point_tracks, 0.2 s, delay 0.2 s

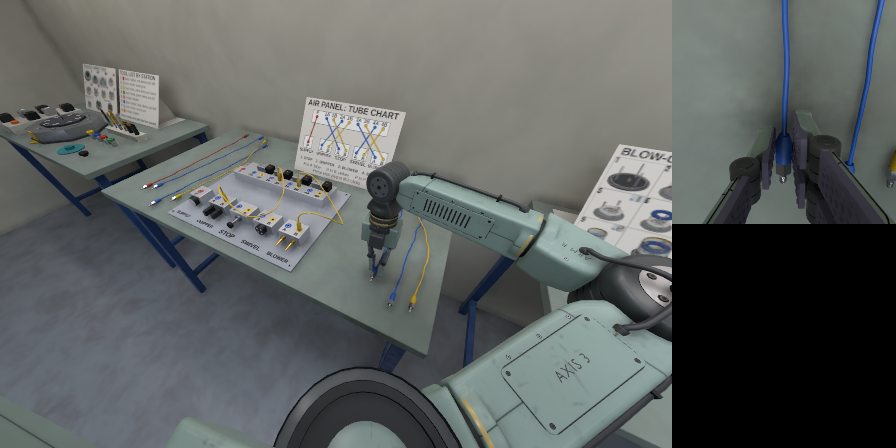R 109 111 601, 1 80 60, 90 25 -35, 12. Base. Camera 1354, 0 -72 -69
0: (380.7, 229.1, 0.529)
1: (369.9, 262.3, 0.607)
2: (381.6, 266.1, 0.595)
base: (0.000, 0.000, 0.000)

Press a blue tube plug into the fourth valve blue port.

0: (364.2, 207.2, 0.451)
1: (358.7, 246.2, 0.534)
2: (366.8, 248.7, 0.527)
